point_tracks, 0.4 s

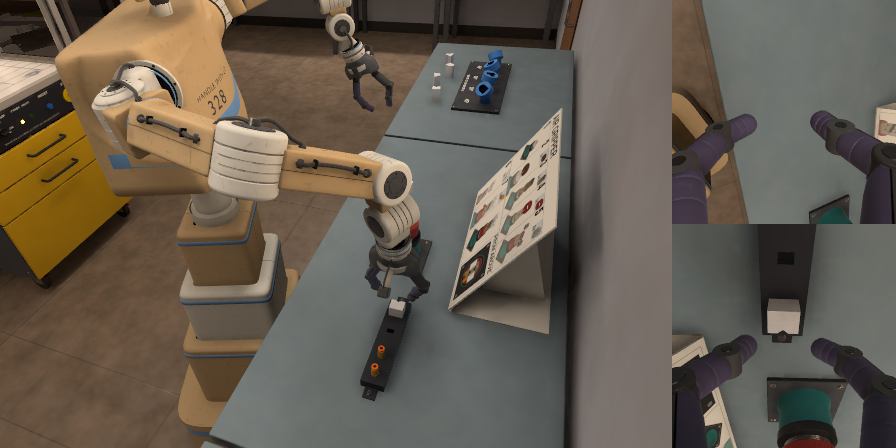R 119 132 924, 14 62 77, -93 -18 32, 40, tips 0 -28 146, 0 28 146. L 120 -331 1316, 47 70 54, 81 -10 -58, 40, tips 0 28 146, 0 -28 147. Base. Camera 780, -7 -76 -64
0: (393.6, 256.1, 0.831)
1: (411.3, 294.7, 0.914)
2: (381.4, 287.6, 0.933)
3: (0.000, -0.028, 0.146)
4: (0.000, 0.028, 0.146)
10: (359.2, 65.2, 1.251)
11: (387.8, 100.6, 1.298)
12: (369.2, 105.9, 1.333)
13: (0.000, 0.028, 0.146)
14: (0.000, -0.028, 0.147)
base: (0.000, 0.000, 0.000)

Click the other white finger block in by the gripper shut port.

0: (392.7, 258.4, 0.835)
1: (410.9, 296.4, 0.918)
2: (381.1, 289.5, 0.937)
10: (359.2, 65.2, 1.251)
11: (387.9, 100.6, 1.299)
12: (369.2, 105.9, 1.333)
